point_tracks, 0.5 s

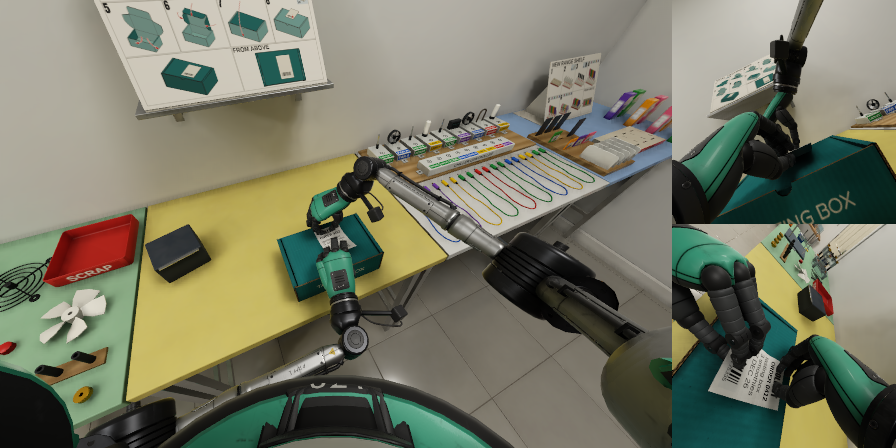R -28 13 645, -3 52 86, -97 19 -15, 15, tips 15 31 124, 21 61 125, 4 62 125, -12 63 122, -27 65 109. L 10 65 586, -7 -30 95, 21 93 31, 3, tips 18 -37 124, 24 -55 125, 6 -56 125, -10 -41 60, -22 -40 54. Base. Head 0 48. Camera 1447, 0 -66 -75
0: (324.8, 202.4, 0.542)
1: (331.3, 226.6, 0.647)
2: (318.9, 229.1, 0.642)
3: (0.015, 0.031, 0.124)
4: (0.021, 0.061, 0.125)
5: (0.004, 0.062, 0.125)
6: (-0.012, 0.063, 0.122)
7: (-0.027, 0.065, 0.109)
10: (343.7, 272.1, 0.472)
11: (339.9, 252.5, 0.590)
12: (338.0, 244.4, 0.583)
13: (0.018, -0.037, 0.124)
14: (0.024, -0.055, 0.125)
15: (0.006, -0.056, 0.125)
16: (-0.010, -0.041, 0.060)
17: (-0.022, -0.040, 0.054)
base: (0.000, 0.000, 0.000)
head: (-0.001, 0.839)

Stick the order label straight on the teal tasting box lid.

0: (325.3, 203.9, 0.546)
1: (332.4, 227.6, 0.652)
2: (319.4, 230.3, 0.646)
3: (0.015, 0.031, 0.125)
4: (0.021, 0.065, 0.126)
5: (0.004, 0.063, 0.126)
10: (343.6, 271.9, 0.472)
11: (340.5, 255.4, 0.593)
12: (337.2, 241.1, 0.580)
13: (0.014, -0.026, 0.124)
14: (0.024, -0.062, 0.125)
15: (0.006, -0.063, 0.125)
16: (-0.010, -0.040, 0.064)
17: (-0.021, -0.038, 0.058)
